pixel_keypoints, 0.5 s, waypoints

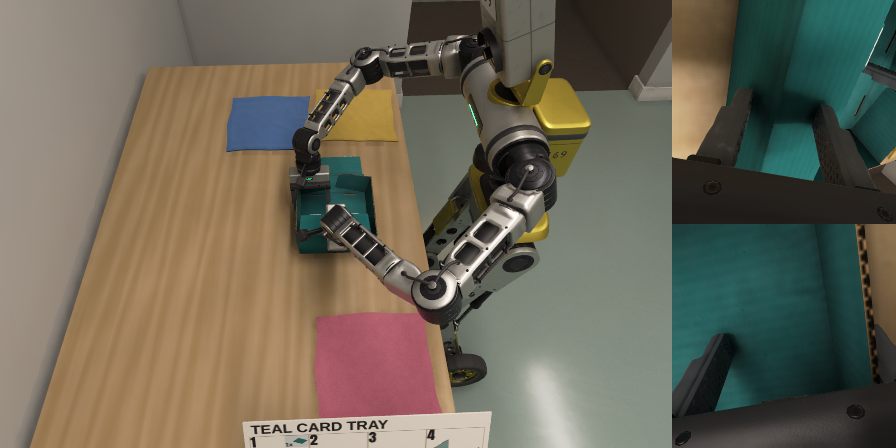R -70 -53 1451, 4 80 60, -100 6 -1, 81. L -1 22 1313, -2 13 99, -4 -99 13, 46. Base. Camera 1128, 0 -61 -79

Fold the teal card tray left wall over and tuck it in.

R473422506491474506460476506 L499498505498496505498529502 B500500500
